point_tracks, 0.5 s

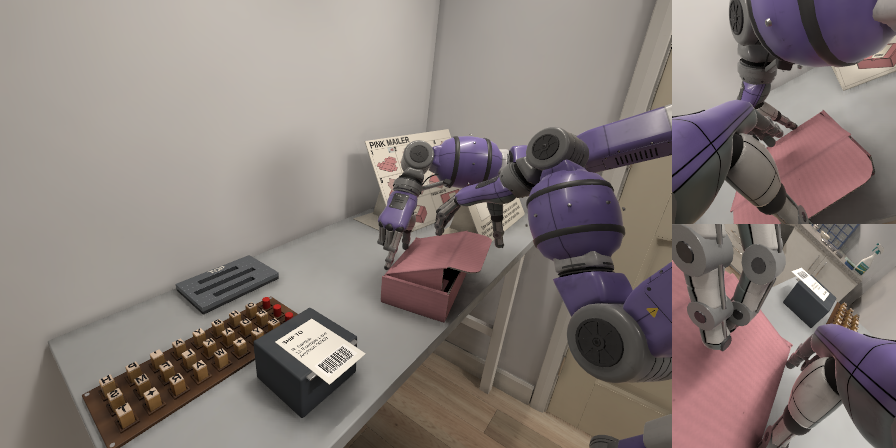R 138 69 795, -2 91 41, -53 34 -78, 63, tips 13 -8 124, 15 98 126, 6 44 70, -10 41 63. L 273 19 722, -2 87 49, 83 29 -48, 96, tips 15 13 123, 21 -106 124, 4 -101 126, -13 -100 123. Base. Camera 449, 1 -92 -39
0: (401.3, 203.7, 0.746)
1: (403.3, 246.1, 0.827)
2: (388.7, 261.1, 0.762)
3: (0.013, -0.008, 0.124)
4: (0.015, 0.098, 0.126)
5: (0.006, 0.044, 0.070)
6: (-0.010, 0.041, 0.063)
10: (481.2, 177.7, 0.663)
11: (497.7, 241.2, 0.694)
12: (440.6, 224.0, 0.750)
13: (0.015, 0.013, 0.123)
14: (0.021, -0.106, 0.124)
15: (0.004, -0.101, 0.126)
16: (-0.013, -0.100, 0.123)
base: (0.000, 0.000, 0.000)

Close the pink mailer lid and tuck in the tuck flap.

0: (401.8, 205.3, 0.749)
1: (403.7, 248.0, 0.828)
2: (389.5, 262.4, 0.765)
3: (0.015, -0.004, 0.125)
4: (0.016, 0.097, 0.126)
5: (0.006, 0.044, 0.071)
10: (479.6, 187.3, 0.670)
11: (496.0, 249.7, 0.701)
12: (439.6, 232.1, 0.757)
13: (0.016, 0.013, 0.123)
15: (0.004, -0.106, 0.126)
16: (-0.013, -0.107, 0.122)
